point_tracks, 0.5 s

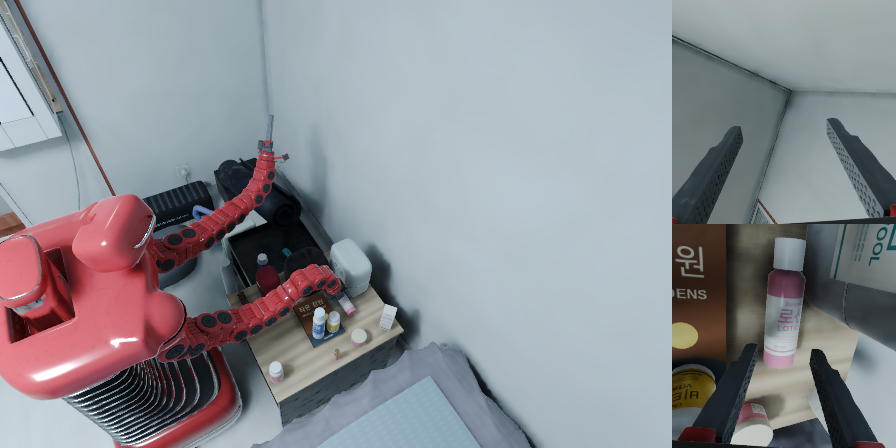R 33 323 1766, 30 52 80, 81 -58 6, 50. L -268 -438 1714, 16 -95 -28, -9 -29 95, 80. Camera 2070, 6 -64 -76
0: (334.3, 287.9, 1.670)
1: (336.2, 303.8, 1.764)
2: (349.5, 294.1, 1.768)
10: (266.8, 146.0, 1.747)
11: (270.8, 116.4, 1.762)
12: (269.3, 117.6, 1.666)

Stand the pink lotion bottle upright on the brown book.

0: (334.4, 288.5, 1.673)
1: (336.2, 304.3, 1.767)
2: (349.6, 294.7, 1.771)
10: (266.9, 146.8, 1.750)
11: (270.9, 117.2, 1.764)
12: (269.4, 118.4, 1.669)
